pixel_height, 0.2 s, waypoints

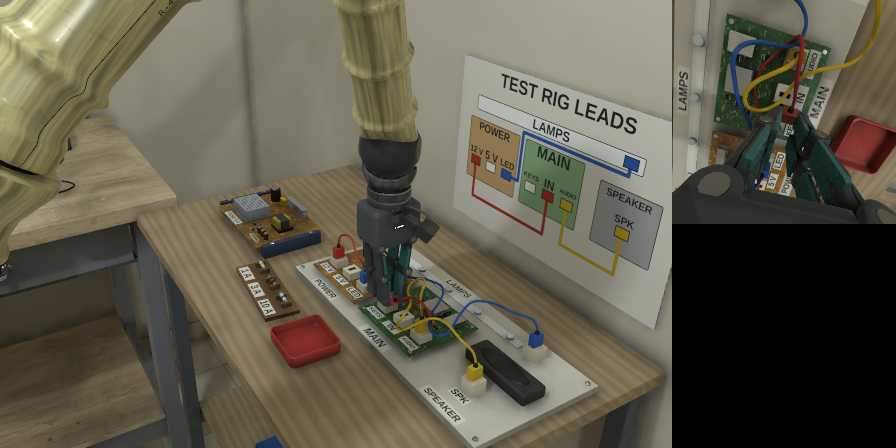R 73 574 865, 1 100 0, -87 1 -49, 17. Base. Camera 645, 0 47 88, 100 1 0

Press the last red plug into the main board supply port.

R390284071500500500483 B500500500
